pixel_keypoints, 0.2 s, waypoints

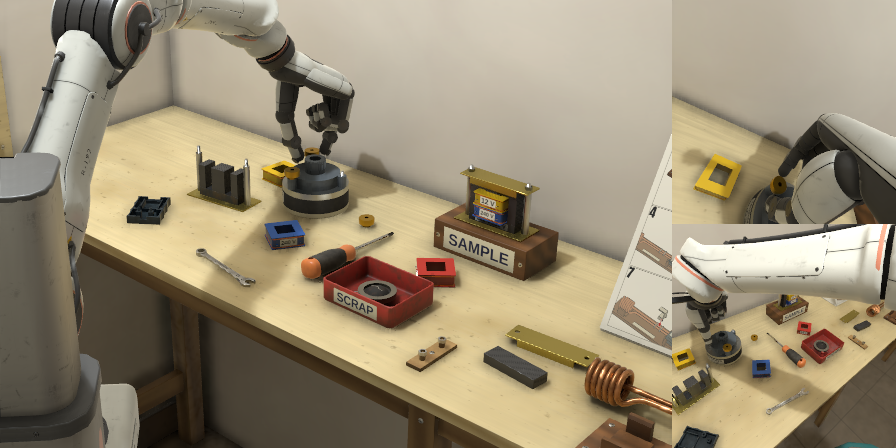R -41 -131 1914, 0 90 43, 83 -24 51, 18, tips 21 39 177, 22 94 178, 9 62 100, -14 58 87, -30 56 79. Base. Camera 799, 1 -90 -43

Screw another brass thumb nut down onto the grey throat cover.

R476282499469387499481379501t500499500i500499500m500499502r500500502l500500502 B500500500
